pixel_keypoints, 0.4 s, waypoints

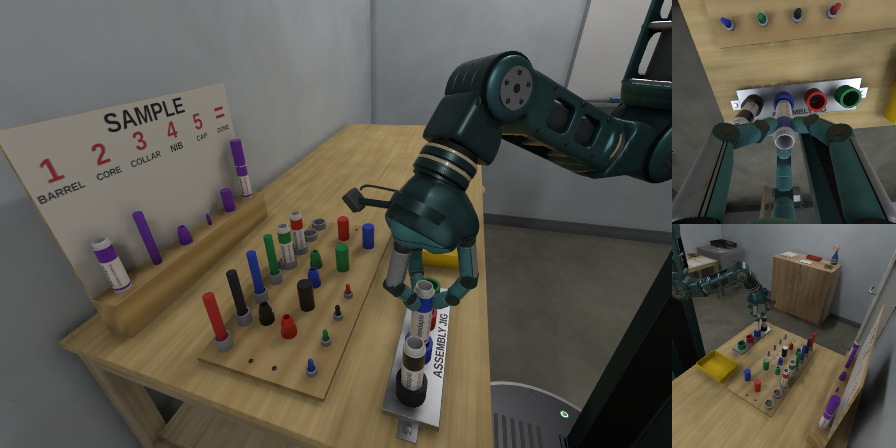R 111 89 407, 7 86 50, 83 -33 45, 18, tips 0 -17 151, 15 9 152, -15 9 152. Base. Camera 406, -6 -86 -50

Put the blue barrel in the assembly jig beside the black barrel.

R591508536571637526596613535t500531479i461478465m537478467 B500500500
